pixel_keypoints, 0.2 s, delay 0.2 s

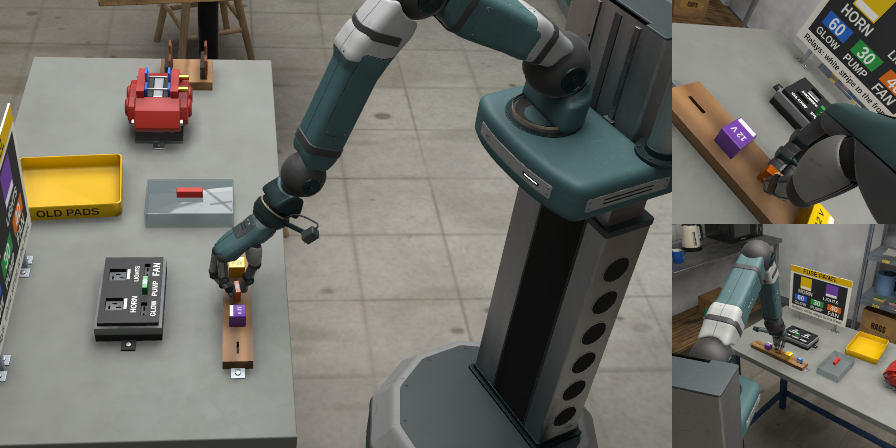R -170 108 1659, -6 81 59, -95 12 -27, 4, tips 15 37 125, 21 57 126, 4 56 125. Base. Camera 1206, 7 -76 -64

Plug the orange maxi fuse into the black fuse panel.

R394479485400564485388566486t502519493i499486495m500494498 B500500500
